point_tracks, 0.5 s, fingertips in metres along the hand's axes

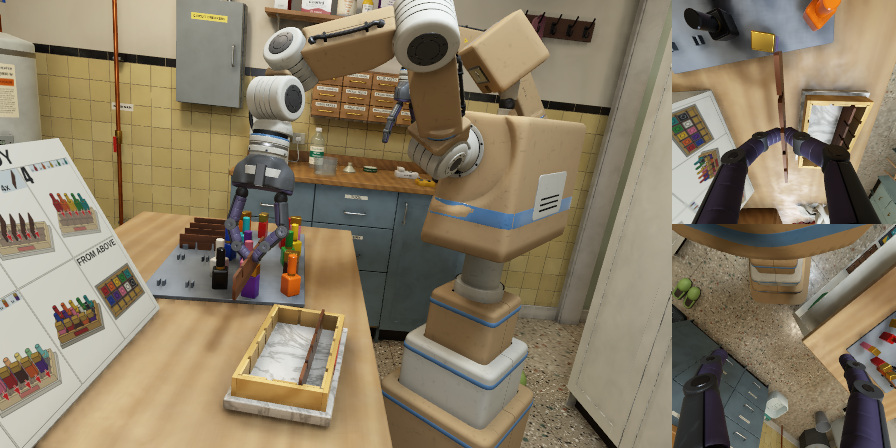R 181 -237 1203, -10 96 27, -68 13 -72, 126, tips 0 -74 146, 0 74 147. L -127 44 665, -16 99 5, 99 16 -2, 0, tips 0 6 145, 0 -8 146. Base. Camera 1223, 10 -96 -27
0: (406.9, 91.8, 1.170)
1: (415.2, 137.2, 1.255)
2: (384.7, 136.9, 1.150)
3 thumb: (0.000, -0.074, 0.146)
4 index: (0.000, 0.074, 0.147)
10: (263.6, 173.9, 0.660)
11: (258.3, 253.0, 0.665)
12: (245.4, 250.9, 0.666)
13 thumb: (0.000, 0.006, 0.145)
14 index: (0.000, -0.008, 0.146)
base: (0.000, 0.000, 0.000)

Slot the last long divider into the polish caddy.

0: (407.1, 91.7, 1.170)
1: (415.2, 137.2, 1.255)
2: (384.8, 136.8, 1.150)
10: (302.0, 207.8, 0.589)
11: (293.5, 296.3, 0.592)
12: (279.2, 293.5, 0.593)
13 thumb: (0.000, -0.017, 0.131)
14 index: (0.000, 0.026, 0.123)
